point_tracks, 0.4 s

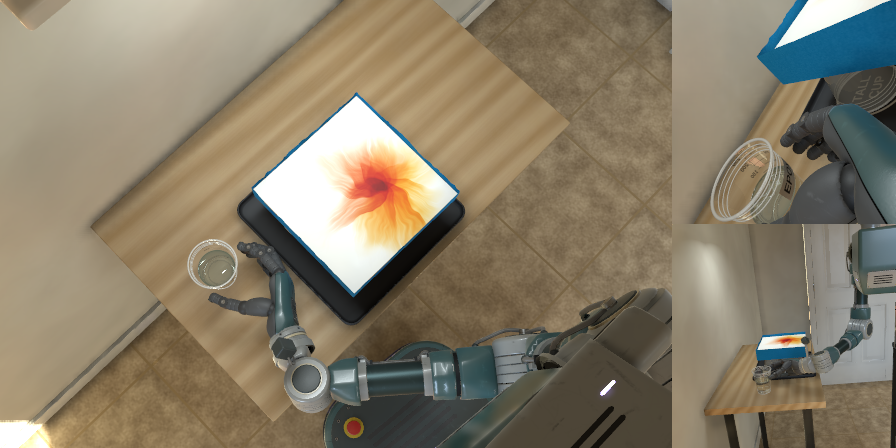R -167 80 1161, -88 -34 34, 44 -84 31, 78, tips 16 1 125, 21 93 126, 4 95 126, -13 96 122, -28 97 106. Base. Camera 1224, 1 -23 -97
0: (295.3, 300.9, 1.121)
1: (215.8, 299.6, 1.146)
2: (245.7, 246.8, 1.176)
3: (0.016, 0.001, 0.125)
4: (0.021, 0.093, 0.126)
5: (0.004, 0.095, 0.126)
6: (-0.013, 0.096, 0.122)
7: (-0.028, 0.097, 0.106)
base: (0.000, 0.000, 0.000)

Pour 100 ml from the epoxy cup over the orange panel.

0: (281.2, 293.7, 1.136)
1: (202.4, 293.9, 1.160)
2: (233.6, 239.6, 1.192)
3: (0.015, -0.003, 0.125)
4: (0.021, 0.096, 0.126)
5: (0.004, 0.096, 0.126)
